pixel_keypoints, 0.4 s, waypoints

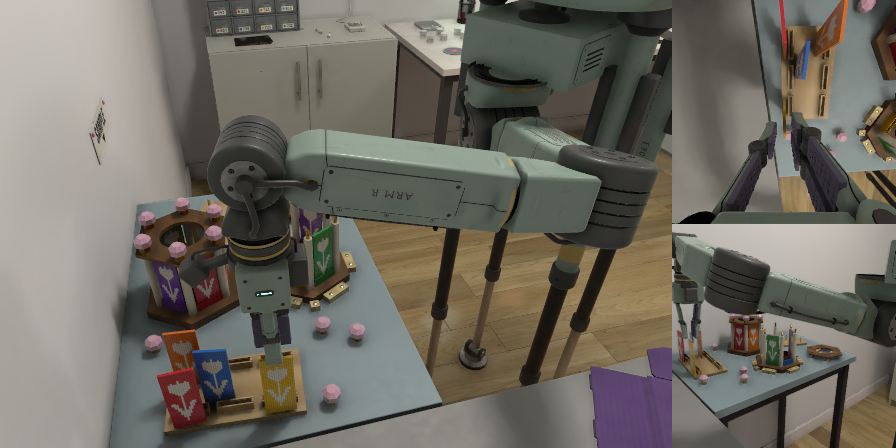R -76 143 603, 1 81 58, -15 -57 80, 18. Base. Camera 617, -1 -81 -59

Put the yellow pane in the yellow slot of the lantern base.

R432609549441731546438694543 B500500500
